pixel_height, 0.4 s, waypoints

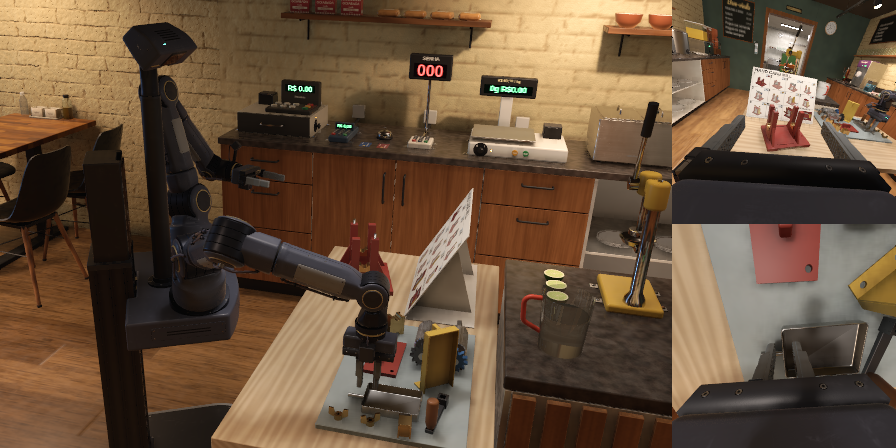R 94 835 1202, -1 100 0, 97 1 -23, 24. L -181 620 1965, 94 7 -34, -33 -11 -94, 110. Base. Camera 886, 1 36 93, 100 -3 0

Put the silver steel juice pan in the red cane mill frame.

R366389029500501499500 L272180266500500500500 B500500500
